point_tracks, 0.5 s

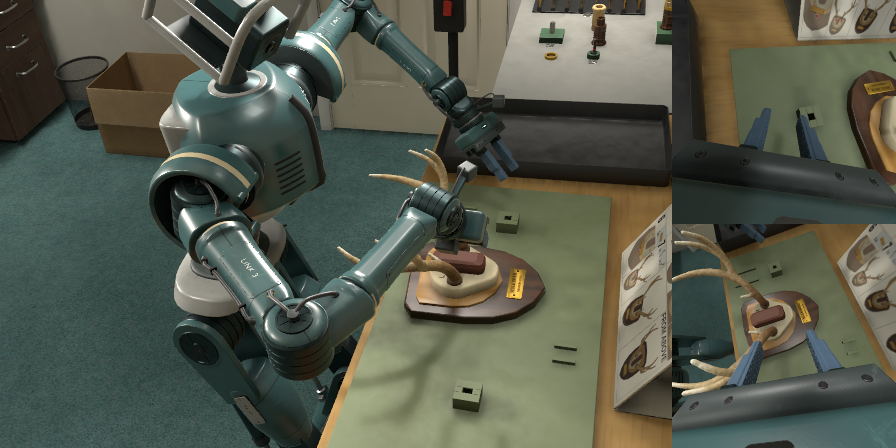R 218 23 1404, 35 23 91, 91 13 -39, 60. L 372 -118 1787, 61 79 5, -63 52 -58, 36. Base. Camera 1118, -10 -80 -60
0: (446.5, 220.3, 1.295)
1: (439.8, 233.3, 1.420)
2: (485.3, 239.9, 1.389)
10: (472.6, 125.1, 1.781)
11: (499.1, 175.2, 1.770)
12: (512.2, 162.9, 1.803)
base: (0.000, 0.000, 0.000)

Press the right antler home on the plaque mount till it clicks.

0: (423.2, 227.0, 1.205)
1: (440.6, 236.6, 1.324)
2: (479.8, 257.2, 1.274)
10: (472.6, 125.1, 1.781)
11: (499.2, 175.2, 1.770)
12: (512.2, 162.8, 1.803)
